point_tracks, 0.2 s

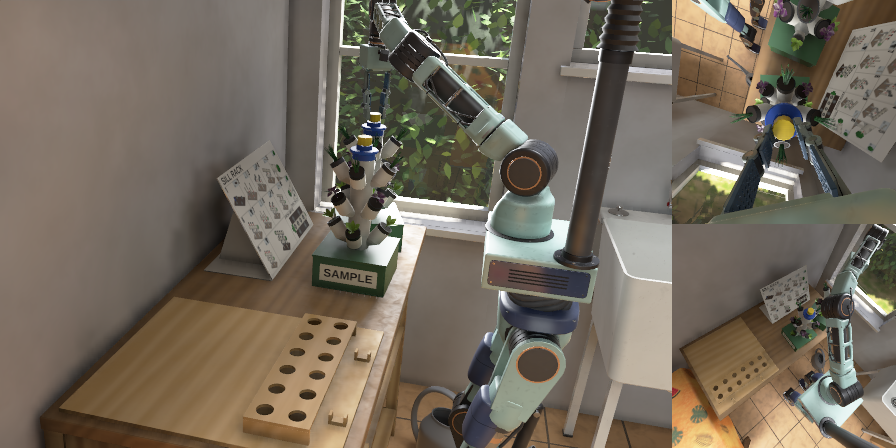R 110 -321 1928, -5 93 36, -93 9 -36, 35. Base. Camera 790, 5 -93 -36
0: (377.0, 67.5, 1.885)
1: (382.5, 109.9, 1.938)
2: (365.0, 110.4, 1.918)
base: (0.000, 0.000, 0.000)

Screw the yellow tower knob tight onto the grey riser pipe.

0: (377.3, 67.5, 1.884)
1: (377.3, 110.1, 1.932)
2: (370.9, 110.3, 1.924)
